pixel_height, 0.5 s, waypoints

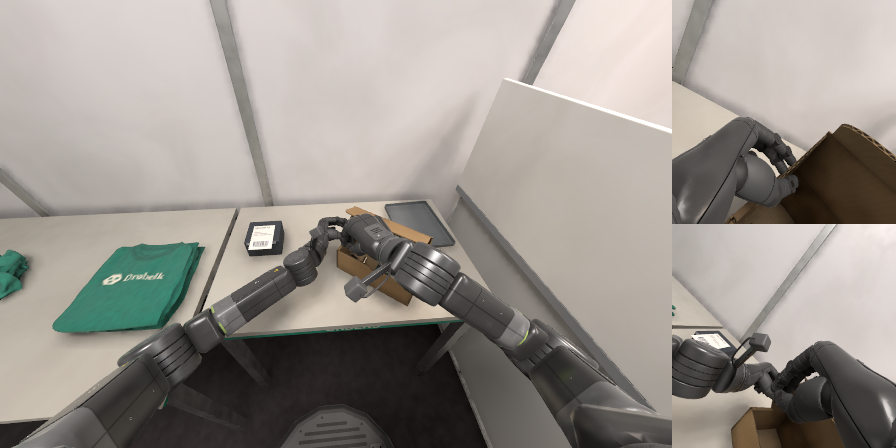R 31 388 351, -23 86 45, -39 -50 77, 0, tips 16 44 123, 24 52 126, 6 51 125, -10 42 60, -22 40 55. L 37 488 515, 85 28 44, 44 8 -90, 7, tips 15 -32 124, 24 -56 125, 7 -52 126, -10 -40 66, -22 -39 60. Base. Camera 645, 0 68 74, 100 0 0

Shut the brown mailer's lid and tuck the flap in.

R348243257500500500500t501501500i500498499m500499500r500500499l500500500 L341234135506495496493t501485495i498507497m499508496r500500497l501500497
